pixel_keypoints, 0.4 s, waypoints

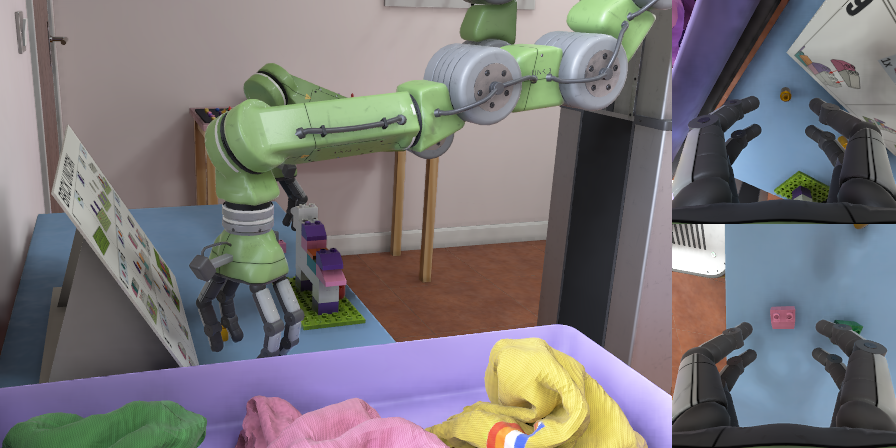R -123 2 1407, -2 96 29, -86 13 -50, 70, tips 18 -43 147, 18 44 147, -18 43 147, -18 -43 146. L -107 147 913, -3 96 29, -82 -19 54, 55, tips 18 35 146, 18 -35 147, -18 -36 146, -18 35 146. Base. Camera 460, 3 -96 -29

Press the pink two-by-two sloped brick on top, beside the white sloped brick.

R434408500454496498413504501t500503500i500497500m500497500r500503500 L411539499388664500437691498t500500500i500500500m500500500r500500500 B501501500
